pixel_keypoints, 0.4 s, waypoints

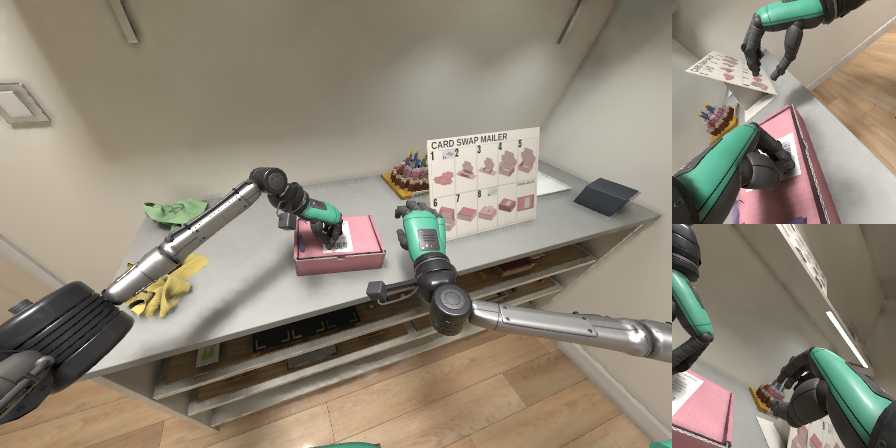R 147 0 509, -1 -11 99, 0 -99 -11, 23, tips 15 28 125, 22 65 125, 4 65 126, -13 66 121, -27 68 109. L -21 50 568, 2 75 66, -96 21 -21, 0, tips 16 -55 119, 22 -48 124, 6 -49 124, -13 -51 121, -28 -53 109. Base. Head -6 33. Camera 492, 1 -76 -66

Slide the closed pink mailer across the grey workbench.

R583509504563515504564482502t500500500i500500500m500500500r500500500l500500500 L488471501486530499494527499t505476483i496519490m499510495l500500500 B500500500 E501500
